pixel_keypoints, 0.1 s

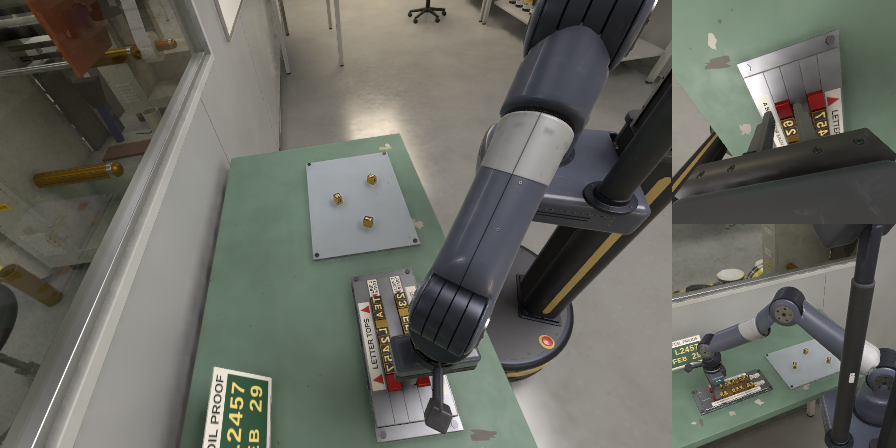R 142 242 509, 9 65 75, -99 14 0, 30. Base. Camera 594, -10 -65 -75

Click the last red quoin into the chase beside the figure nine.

R601666448 B500500500
